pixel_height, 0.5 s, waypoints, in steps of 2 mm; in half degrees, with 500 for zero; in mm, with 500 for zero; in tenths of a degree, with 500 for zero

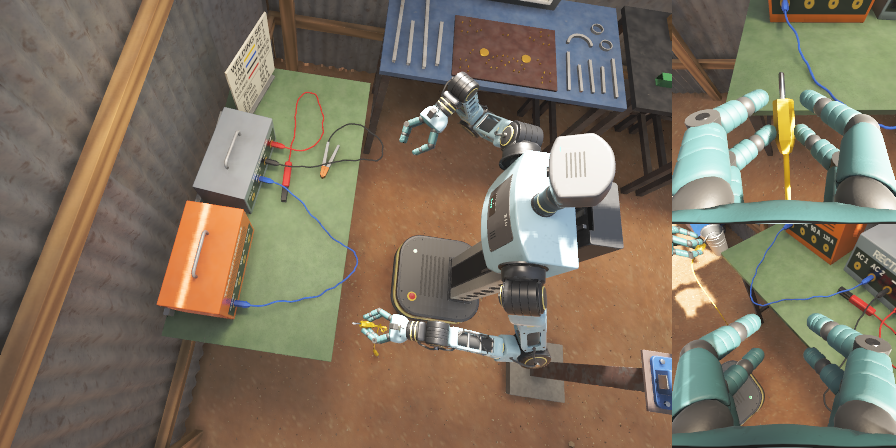R 289 1048 603, -59 60 -54, -67 0 74, 40, tips 19 -28 131, 19 28 131, -19 28 131, -19 -28 131. L 167 1253 64, -86 50 14, 16 0 99, 27, tips 19 21 131, 19 -21 131, -19 -14 129, -19 17 131. Base. Camera 2204, 5 95 31, 100 -5 0

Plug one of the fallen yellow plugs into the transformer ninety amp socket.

R410144578500500500501t500500500i500500500m500500500r500500500 L364338507501491510500i500500500m500522489r500477489 B500500500
